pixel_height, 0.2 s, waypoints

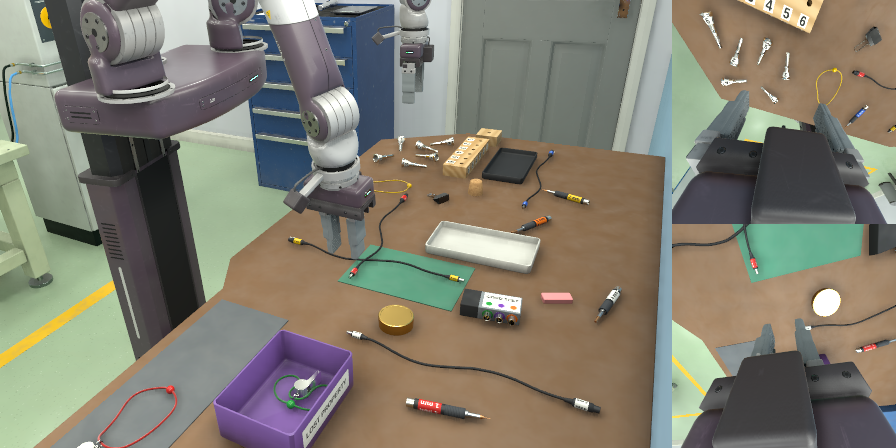R -5 450 760, 6 99 10, 87 0 -50, 32. L 175 378 1370, 0 100 0, -32 0 -95, 94. Base. Camera 577, -2 48 88, 100 5 0

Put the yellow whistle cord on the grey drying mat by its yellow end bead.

R363216125502500500500 L412092199500500500500 B500500500
